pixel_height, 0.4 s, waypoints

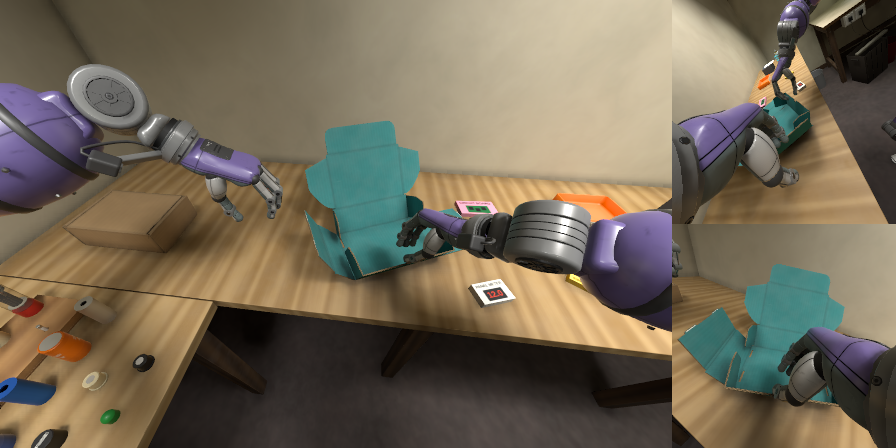R 143 365 278, -39 92 3, -10 -7 99, 22, tips 16 30 123, 21 65 125, 4 68 125, -12 70 122. L -150 282 299, 9 100 1, -99 9 -12, 44, tips 15 -17 124, 21 -76 125, 4 -76 125, -12 -77 121. Base. Head 0 46. Camera 475, 0 72 69, 100 0 0

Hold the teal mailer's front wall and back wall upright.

R413257105509487471508t500494502i500504501m500501501r500500500 L253212193500500500499t500500500i500500500m500500500r500500500 E500500
